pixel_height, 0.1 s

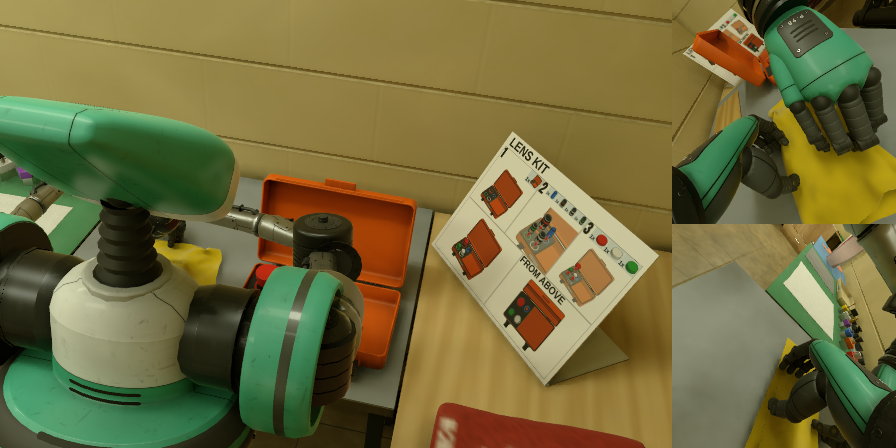R -350 932 1046, 8 99 14, -96 4 27, 46, tips 15 16 124, 21 76 126, 4 77 125, -13 78 122, -28 79 109. L -331 932 1150, 7 100 -3, -96 8 27, 46, tips 15 -16 124, 21 -77 126, 3 -78 126, -13 -77 122, -28 -80 109. Base. Camera 950, 3 60 80, 100 -5 0

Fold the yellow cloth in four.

R138270015500500499501t500500500i500501500m500500500r501500499l500500500 L163239016500500500500t500500500i500500500m500500500r500500500l500501500 B500500500
